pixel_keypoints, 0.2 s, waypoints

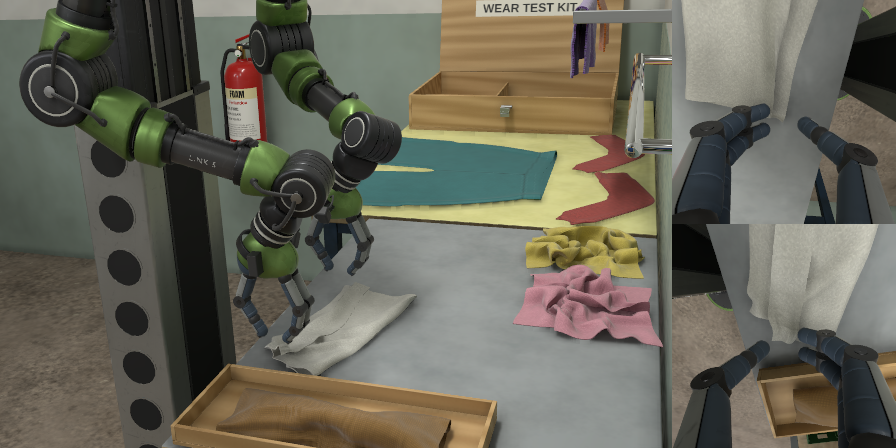R -87 152 1211, 9 94 33, 93 4 -38, 30, tips 0 -24 146, 12 23 146, -12 23 146. L 9 68 1432, 8 94 33, -93 -5 37, 29, tips 0 23 145, 12 -23 147, -12 -22 147. Base. Camera 1405, -5 -94 -34

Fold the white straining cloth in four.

R454547488446658490478666487t500500500i500501500m500501500 L533467478522565481551570477t500500500i500500500m500499500 B500500500
